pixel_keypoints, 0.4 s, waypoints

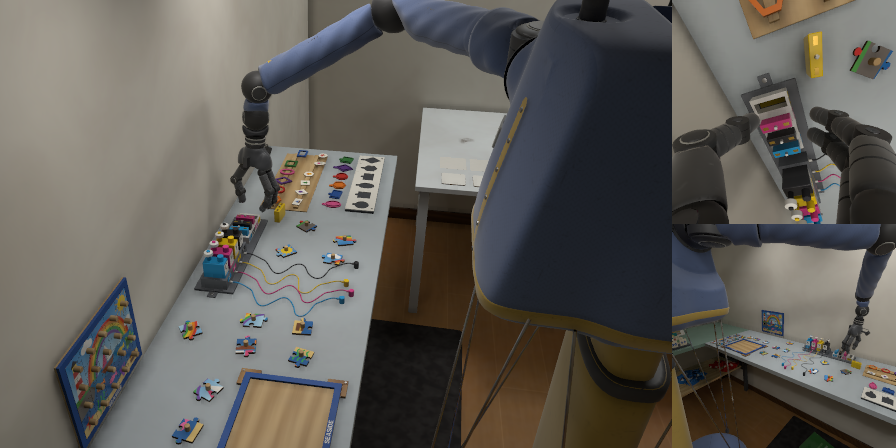R -253 -73 1895, -8 90 43, 87 27 -41, 65, tips 0 -44 177, 15 43 178, -15 43 178. Base. Camera 1842, 1 -85 -53

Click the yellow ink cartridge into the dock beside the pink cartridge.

R427403502420448512433465499t500501500i500500500m500500500 B500500500
